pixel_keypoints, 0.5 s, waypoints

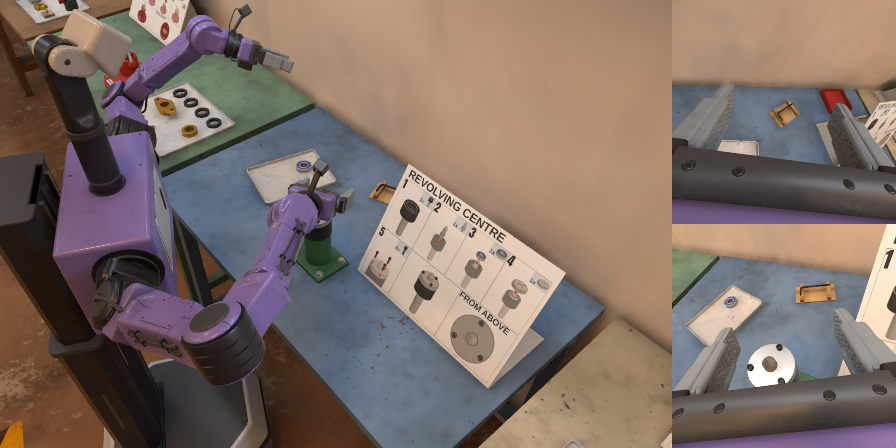R -18 -74 1232, 30 -29 91, 94 25 -23, 94. L -129 -413 1439, 92 24 31, 19 40 -90, 94. Base. Camera 1883, -1 -70 -71

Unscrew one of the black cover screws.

R448477506446464512492484509 L404236500 B500500500
